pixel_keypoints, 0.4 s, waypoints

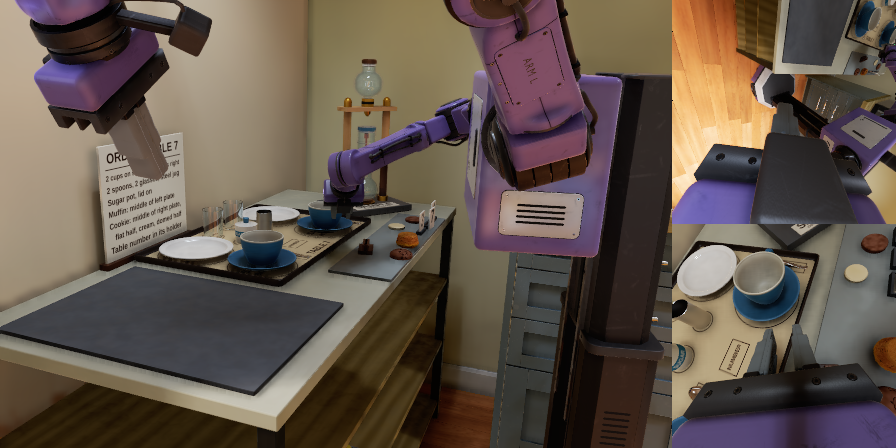R 13 -30 1526, -5 45 89, 100 0 6, 25. L -175 -57 558, 13 68 72, 36 -71 61, 0. Base. Camera 464, 2 -96 -26

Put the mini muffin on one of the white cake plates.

R507445500496481500511481500 L258235500320394503305420498 B500500500
